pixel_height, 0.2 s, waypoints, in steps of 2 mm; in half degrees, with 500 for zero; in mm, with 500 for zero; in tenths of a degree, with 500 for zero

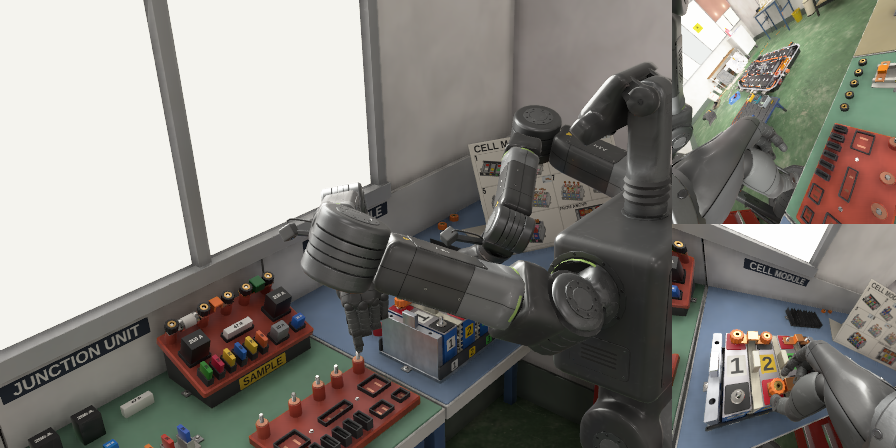R 190 740 1230, -20 98 -3, -16 0 99, 18, tips 15 24 124, 15 70 125, 6 44 70, -10 41 64, -22 39 58. L -20 670 1011, 0 100 0, -17 0 99, 20, tips 15 -22 124, 15 -71 126, 7 -43 74, -10 -40 66, -22 -39 59. Base. Camera 1724, -3 41 91, 100 8 0

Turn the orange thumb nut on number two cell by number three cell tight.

R459293497504500481499t500500500i500500500m500500502r500500502l500500501 L355336527500500500501t500500500i500500500m500500500r500500500l501500499 B500500500
